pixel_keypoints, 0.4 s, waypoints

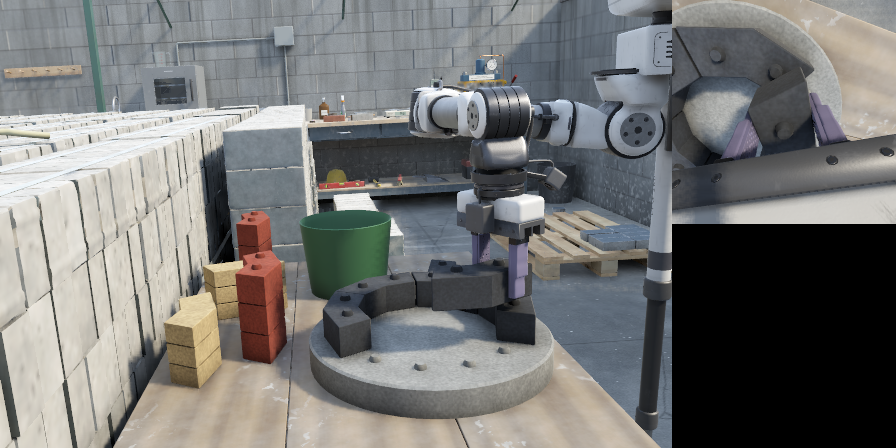R 218 79 823, 6 97 22, 53 15 -84, 50. Base. Camera 389, -5 -97 -22

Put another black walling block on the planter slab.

R671465448650596439691608461 B500500500
